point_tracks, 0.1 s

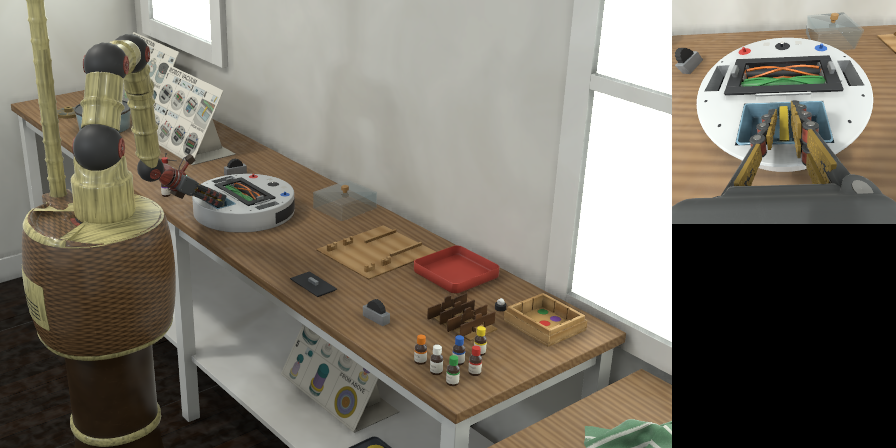R -394 -85 3324, 65 31 69, 60 34 -72, 21. Base. Camera 1400, 0 -91 -42
0: (187.7, 184.7, 3.241)
1: (212.0, 195.1, 3.339)
2: (218.4, 199.0, 3.309)
base: (0.000, 0.000, 0.000)

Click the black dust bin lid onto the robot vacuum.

0: (187.4, 182.9, 3.239)
1: (211.7, 193.3, 3.337)
2: (218.1, 197.3, 3.307)
